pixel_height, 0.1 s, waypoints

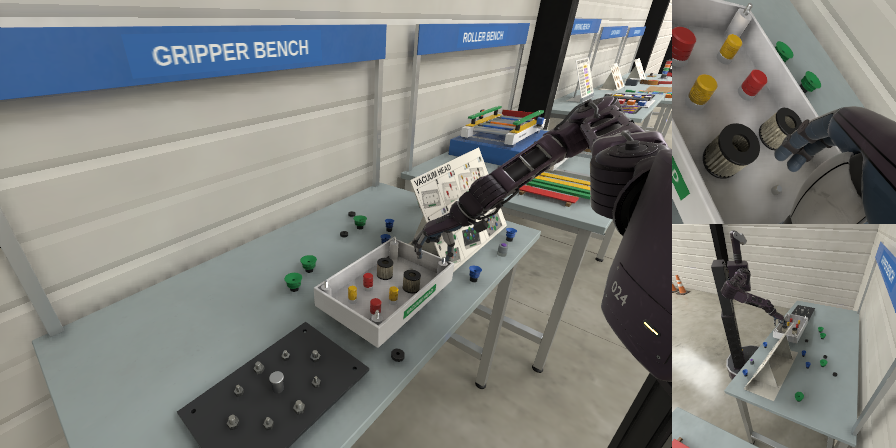R 234 500 755, 0 100 0, -95 0 31, 55, tips 13 5 105, 20 73 106, 6 73 106, -9 34 53, -18 33 48. Base. Camera 635, -1 47 88, 100 3 0

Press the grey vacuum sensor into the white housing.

R442250136500521500501t500500500i500501500m500501500r500500502l500500500 B500501500
